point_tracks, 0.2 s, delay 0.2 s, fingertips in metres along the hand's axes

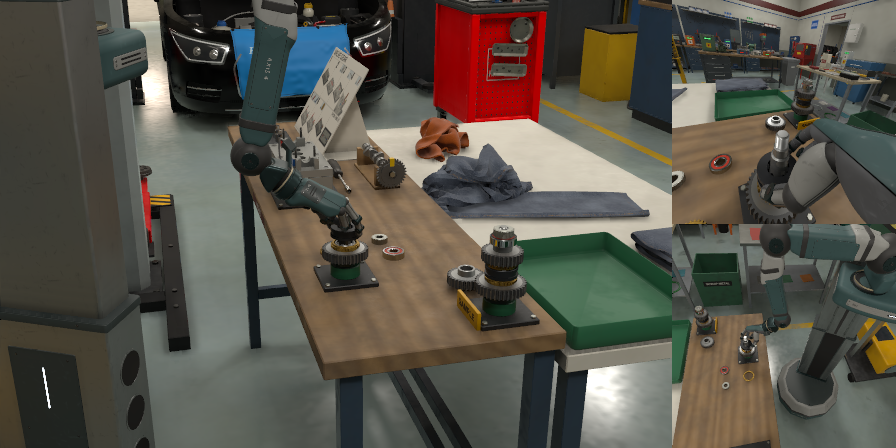R 12 8 1611, 33 60 73, 83 19 -52, 30, tips 18 19 124, 15 83 125, 6 45 63. Base. Camera 698, -2 -93 -36
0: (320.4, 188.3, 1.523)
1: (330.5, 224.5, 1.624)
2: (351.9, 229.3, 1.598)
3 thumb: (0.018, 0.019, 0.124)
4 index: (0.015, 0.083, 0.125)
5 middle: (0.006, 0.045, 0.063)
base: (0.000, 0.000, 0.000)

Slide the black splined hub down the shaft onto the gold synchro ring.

0: (321.8, 195.9, 1.529)
1: (334.6, 232.2, 1.626)
2: (349.6, 235.7, 1.607)
3 thumb: (0.021, 0.067, 0.102)
4 index: (0.022, 0.029, 0.104)
